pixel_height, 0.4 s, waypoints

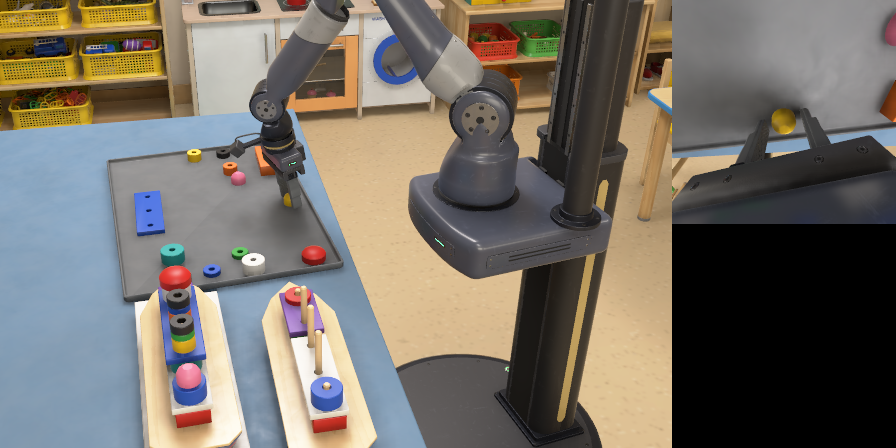R -94 842 1531, 15 99 8, -45 0 89, 46. Base. Camera 865, 0 51 86, 100 0 0

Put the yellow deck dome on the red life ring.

R290196019500500500474 B500500500
